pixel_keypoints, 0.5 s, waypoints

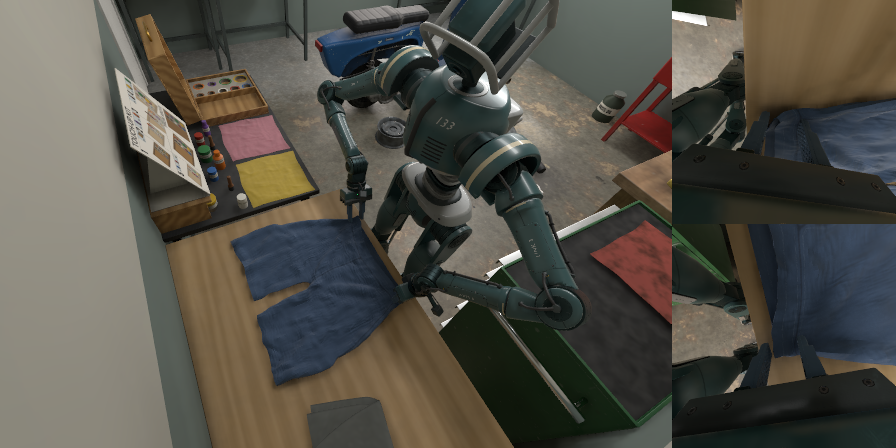R 75 -25 1260, 2 85 52, -91 24 -35, 37. L 212 236 1081, -22 44 87, -91 24 -34, 40. Base. Camera 1818, 7 -59 -80

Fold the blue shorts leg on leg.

R520425465528468469510474464 L583576459556599459576588466
